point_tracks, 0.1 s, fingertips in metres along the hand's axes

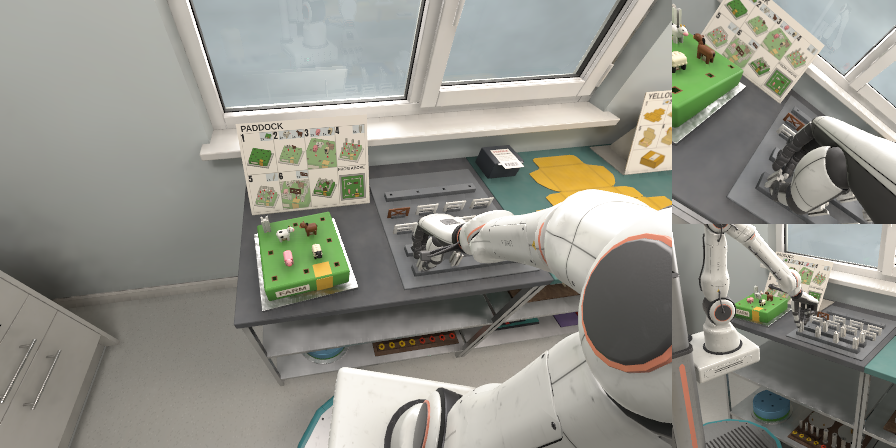R 245 94 796, 0 65 76, -15 -75 64, 16, tips 21 45 177, 34 83 179, 9 83 179, -14 58 93, -30 56 85. Base. Camera 744, 0 -65 -76
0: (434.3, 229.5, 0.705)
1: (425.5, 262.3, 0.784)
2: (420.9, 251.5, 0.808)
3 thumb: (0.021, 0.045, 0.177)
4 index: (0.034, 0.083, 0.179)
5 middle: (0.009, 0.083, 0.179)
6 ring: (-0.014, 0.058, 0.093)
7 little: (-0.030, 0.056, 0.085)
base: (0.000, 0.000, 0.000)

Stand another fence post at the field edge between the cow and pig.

0: (435.6, 225.0, 0.693)
1: (425.4, 256.3, 0.777)
2: (422.8, 250.3, 0.790)
3 thumb: (0.022, 0.057, 0.173)
4 index: (0.033, 0.080, 0.177)
5 middle: (0.009, 0.080, 0.177)
6 ring: (-0.014, 0.058, 0.089)
7 little: (-0.029, 0.056, 0.081)
